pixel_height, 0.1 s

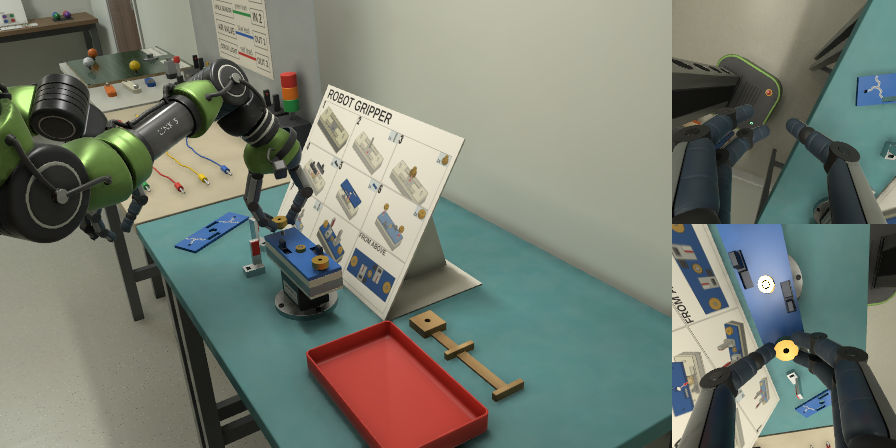R -125 455 946, 0 100 1, -95 0 -33, 15, tips 0 -16 145, 12 16 146, -12 15 146. L -402 462 971, -15 99 5, 69 6 72, 25, tips 0 11 146, 12 -40 147, -12 -23 147. Base. Camera 584, -3 45 89, 100 7 0

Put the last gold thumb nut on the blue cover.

R281218127499500501486t500512495i500489496m500490496 L119225122500500500499t500500500i500500500m500501501
